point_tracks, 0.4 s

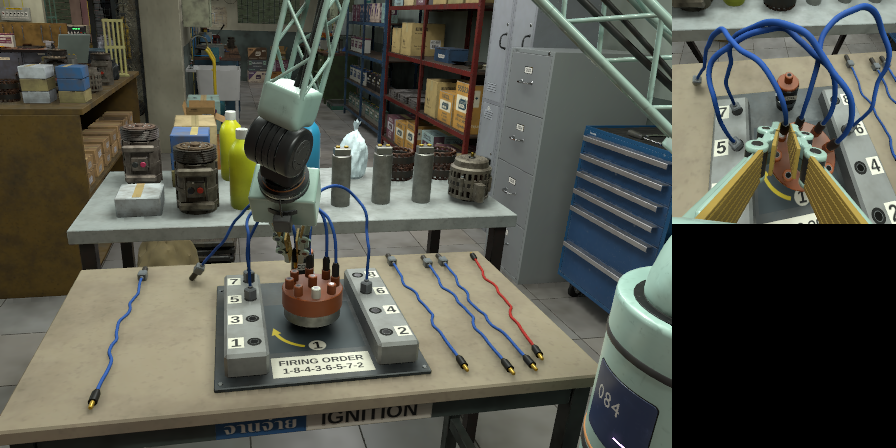R -89 59 1178, 1 55 83, 100 8 -6, 14. Base. Camera 655, 3 -94 -35
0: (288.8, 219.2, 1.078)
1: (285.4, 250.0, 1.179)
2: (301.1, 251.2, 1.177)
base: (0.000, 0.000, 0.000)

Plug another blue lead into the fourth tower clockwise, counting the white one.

0: (287.3, 224.4, 1.084)
1: (287.2, 254.7, 1.185)
2: (296.5, 255.5, 1.183)
